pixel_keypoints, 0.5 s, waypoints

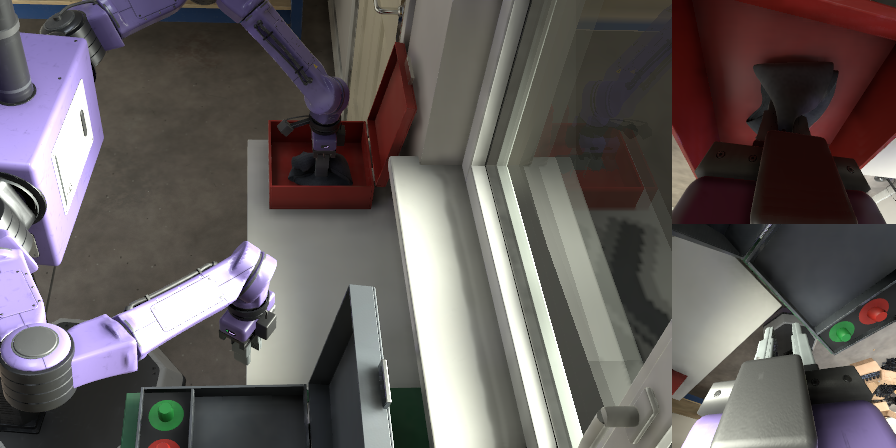R -149 212 1459, -7 67 74, -48 63 -61, 24. L -34 -129 1946, -7 67 74, 7 75 -66, 19. Base. Camera 1384, 7 -67 -74

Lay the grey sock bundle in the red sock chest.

R411622500 L486356501485434494483398508 B500500500
